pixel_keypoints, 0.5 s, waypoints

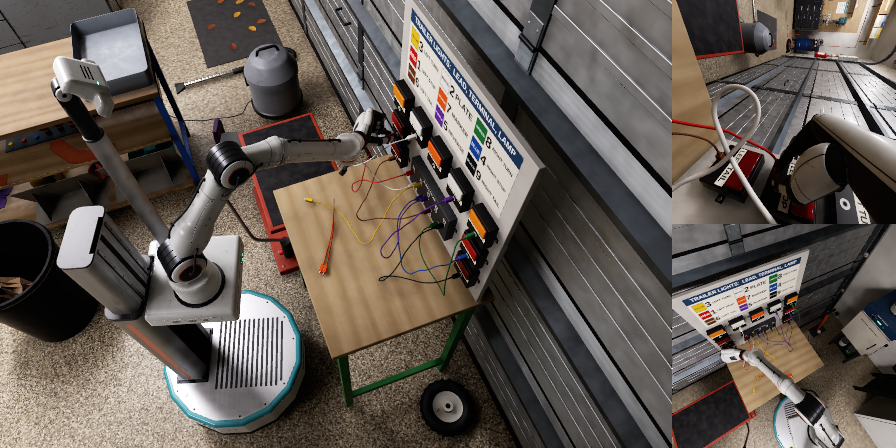R 191 -325 1771, 83 1 56, -34 -78 52, 0, tips 23 52 176, 26 80 179, 9 64 88, -15 61 79, -31 60 72. Base. Camera 1564, -5 -53 -85

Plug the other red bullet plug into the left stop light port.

R527360501554368501552363501t501524491i502474489m500500500r500501500l501500500 B500500500
